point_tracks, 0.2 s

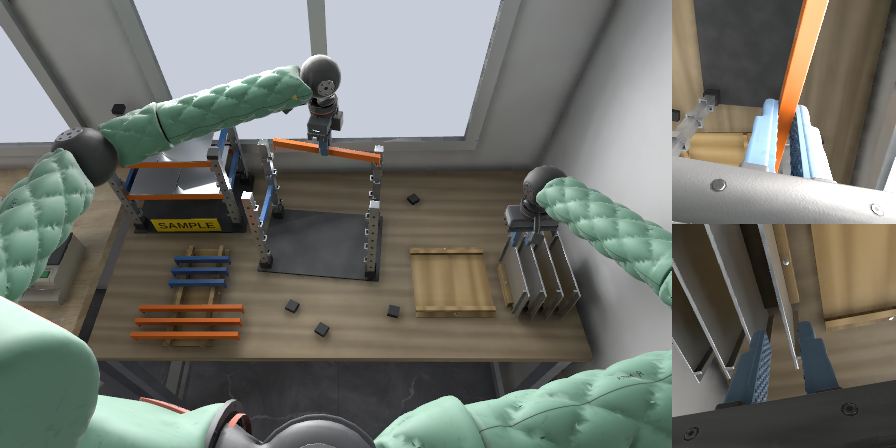R 462 42 1102, 9 58 81, -100 4 8, 24. L -27 -190 1107, 3 59 81, 25 -79 56, 11. Base. Camera 1107, -3 -59 -81
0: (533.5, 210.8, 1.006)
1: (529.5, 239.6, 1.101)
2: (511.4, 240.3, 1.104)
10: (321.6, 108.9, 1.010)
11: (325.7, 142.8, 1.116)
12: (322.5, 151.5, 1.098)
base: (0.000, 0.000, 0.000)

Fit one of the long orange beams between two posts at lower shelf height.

0: (533.3, 210.6, 1.006)
1: (529.3, 239.5, 1.101)
2: (511.2, 240.2, 1.104)
10: (321.9, 120.4, 1.036)
11: (325.4, 153.9, 1.139)
12: (323.4, 159.5, 1.128)
